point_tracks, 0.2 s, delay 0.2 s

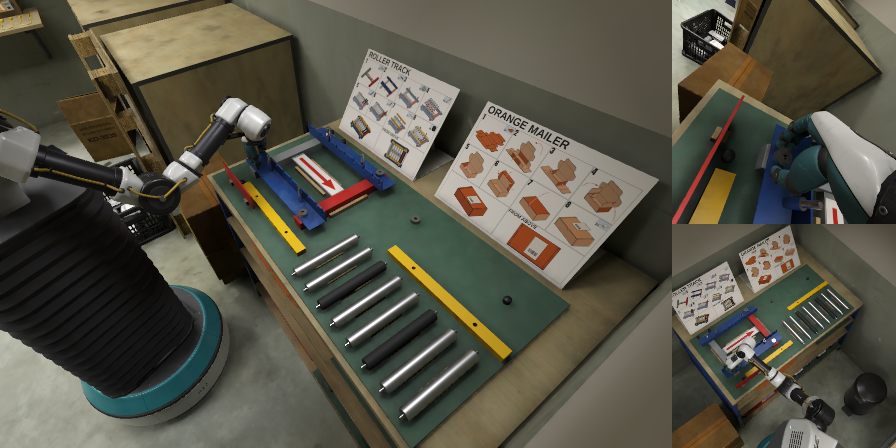R -267 -205 1171, 6 68 73, -42 -64 64, 25, tips 15 28 124, 24 66 125, 7 70 127, -10 40 66, -22 39 59. Base. Camera 757, -6 -68 -73
0: (245.8, 129.8, 1.083)
1: (256.7, 165.0, 1.156)
2: (253.0, 157.8, 1.185)
3: (0.015, 0.028, 0.124)
4: (0.024, 0.066, 0.125)
5: (0.007, 0.070, 0.127)
6: (-0.010, 0.040, 0.066)
7: (-0.022, 0.039, 0.059)
base: (0.000, 0.000, 0.000)

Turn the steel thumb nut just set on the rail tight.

0: (251.1, 127.6, 1.090)
1: (261.5, 162.3, 1.164)
2: (258.2, 156.1, 1.190)
3: (0.015, 0.029, 0.124)
4: (0.023, 0.064, 0.125)
5: (0.006, 0.062, 0.124)
7: (-0.021, 0.040, 0.058)
